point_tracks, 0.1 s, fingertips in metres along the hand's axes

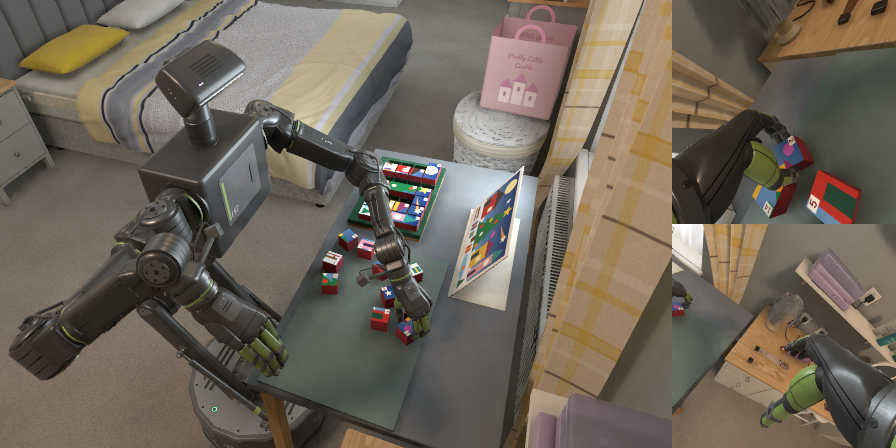R -145 210 860, 4 74 68, 93 22 -29, 96, tips 15 -12 123, 21 106 124, 4 106 125, -13 107 122, -28 104 102. L 190 268 1315, 4 73 68, -59 -53 60, 43, tips 15 -17 124, 24 -75 125, 6 -75 125, -10 -40 66, -22 -39 59. Base. Camera 1909, -4 -73 -68
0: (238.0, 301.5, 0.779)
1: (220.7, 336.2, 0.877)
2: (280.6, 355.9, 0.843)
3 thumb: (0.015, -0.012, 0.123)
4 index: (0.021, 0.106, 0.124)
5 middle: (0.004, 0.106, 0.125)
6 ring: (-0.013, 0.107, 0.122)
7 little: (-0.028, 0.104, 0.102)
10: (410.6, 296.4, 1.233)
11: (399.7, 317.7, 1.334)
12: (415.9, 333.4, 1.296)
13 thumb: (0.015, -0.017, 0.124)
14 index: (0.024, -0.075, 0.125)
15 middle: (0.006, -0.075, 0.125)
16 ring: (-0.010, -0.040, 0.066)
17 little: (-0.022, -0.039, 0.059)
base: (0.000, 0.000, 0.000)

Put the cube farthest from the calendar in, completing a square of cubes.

0: (238.0, 301.4, 0.779)
1: (220.8, 336.1, 0.877)
2: (280.6, 355.7, 0.843)
10: (410.9, 293.4, 1.226)
11: (401.9, 317.0, 1.321)
12: (414.1, 328.7, 1.293)
13 thumb: (0.016, -0.032, 0.122)
14 index: (0.023, -0.070, 0.124)
15 middle: (0.006, -0.069, 0.123)
16 ring: (-0.010, -0.040, 0.063)
17 little: (-0.021, -0.039, 0.056)
